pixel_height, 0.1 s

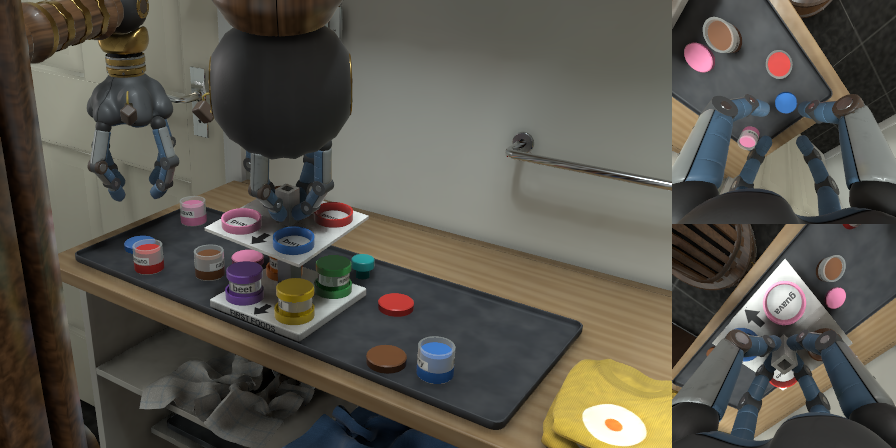R -63 410 1024, -2 99 11, 56 -8 82, 17, tips 0 -19 177, 19 0 177, 0 18 177, -18 -1 177. L -320 448 1209, 0 100 0, -52 0 -85, 62, tips 0 41 179, 41 0 179, 0 -41 178, -41 0 178. Base. Camera 571, 0 39 92, 100 -1 0

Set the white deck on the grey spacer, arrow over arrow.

R287204159496500500485t500520487i471500480m501471481r530500480 L136182122500500500501t500500500i500500500m500500500r500500500 B500500500
